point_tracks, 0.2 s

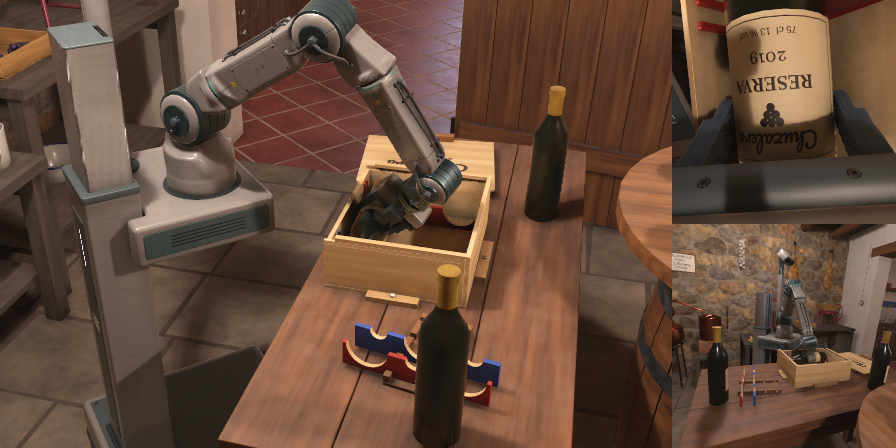R 87 -16 1730, -47 28 84, 71 68 17, 72. Base. Camera 913, 0 -86 -50
0: (407.7, 197.4, 1.630)
1: (361.1, 200.2, 1.723)
2: (392.3, 230.2, 1.738)
base: (0.000, 0.000, 0.000)

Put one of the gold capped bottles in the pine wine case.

0: (407.8, 196.9, 1.629)
1: (362.8, 201.2, 1.723)
2: (390.6, 228.0, 1.737)
